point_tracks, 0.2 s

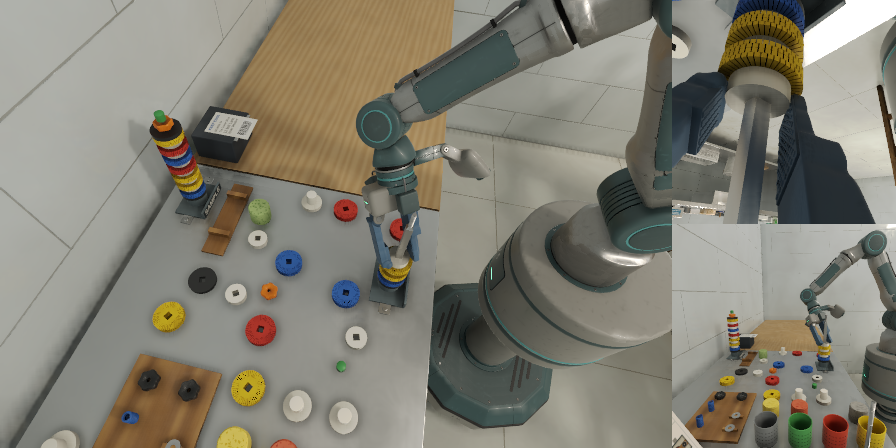R 138 55 672, 24 88 40, 94 -31 13, 40. Camera 714, 4 -55 -83
0: (398.0, 193.4, 0.624)
1: (394.1, 257.5, 0.668)
2: (423.4, 247.1, 0.676)

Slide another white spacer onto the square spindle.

0: (398.0, 193.4, 0.624)
1: (386.0, 260.3, 0.666)
2: (431.0, 244.4, 0.678)
